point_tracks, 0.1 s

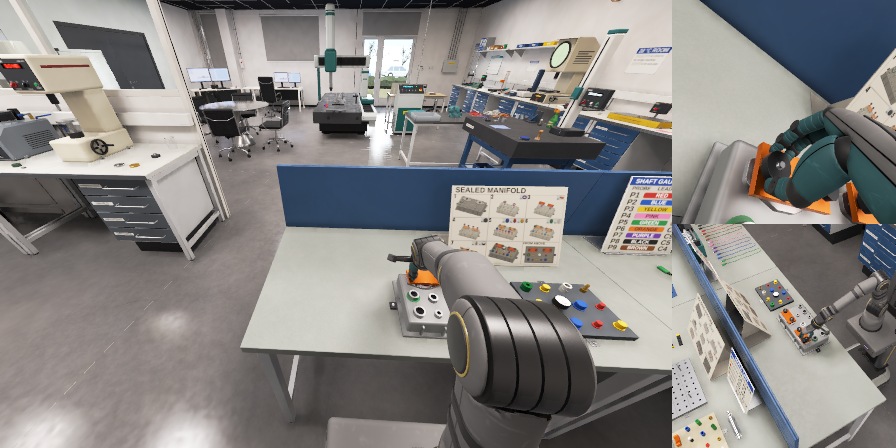R 241 154 703, -1 81 59, 42 -53 74, 20, tips 8 23 103, 21 55 105, 5 56 105. Base. Camera 638, 0 -81 -59
0: (421.1, 243.1, 0.633)
1: (410.8, 276.5, 0.688)
2: (413.0, 267.8, 0.718)
3: (0.008, 0.023, 0.103)
4: (0.021, 0.055, 0.105)
5: (0.005, 0.056, 0.105)
base: (0.000, 0.000, 0.000)

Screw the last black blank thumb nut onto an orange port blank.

0: (420.7, 243.3, 0.632)
1: (409.5, 273.9, 0.697)
2: (414.7, 270.4, 0.709)
3: (0.016, 0.040, 0.098)
4: (0.018, 0.041, 0.100)
5: (0.005, 0.043, 0.100)
